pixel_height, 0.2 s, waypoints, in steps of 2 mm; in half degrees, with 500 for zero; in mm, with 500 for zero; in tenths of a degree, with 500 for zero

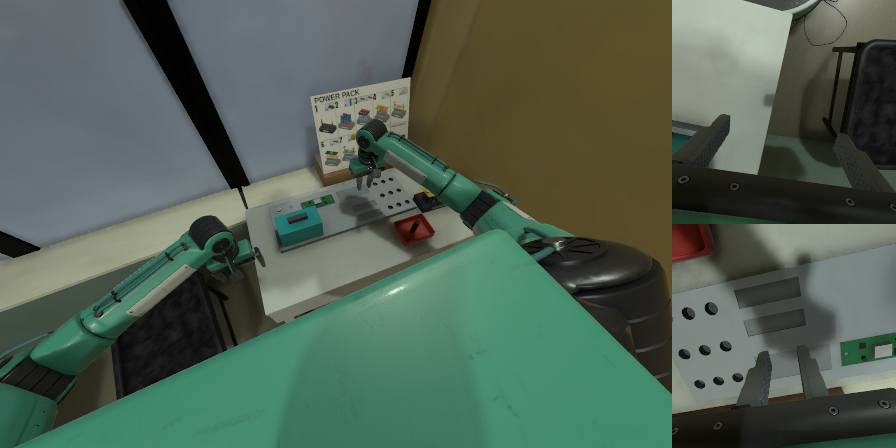R 103 609 575, 0 100 0, -94 0 -34, 28. L -283 648 260, 0 100 0, -91 0 -41, 110. Base. Camera 1494, 0 83 55, 100 0 0

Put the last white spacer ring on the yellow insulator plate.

R331189434500502499500 L242269423500500500500 B500500500
